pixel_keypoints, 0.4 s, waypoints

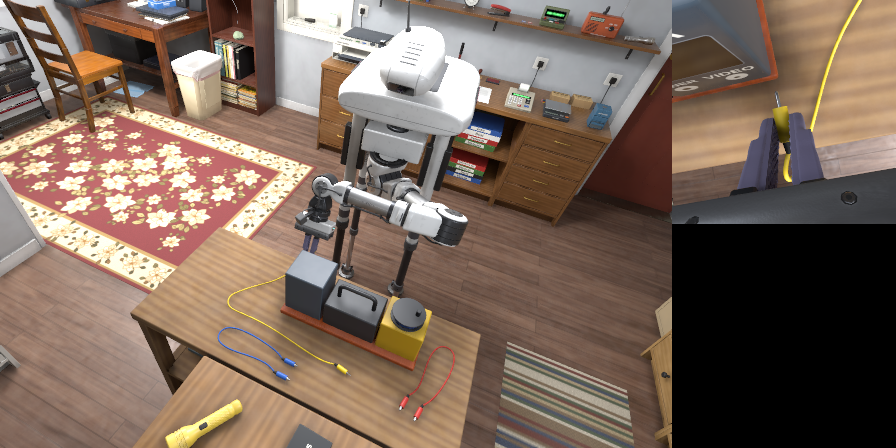R -85 93 1165, -25 91 33, -91 -33 24, 11. Base. Camera 1807, 9 -73 -68

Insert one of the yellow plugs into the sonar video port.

R483495499477550500471547498 B500500500
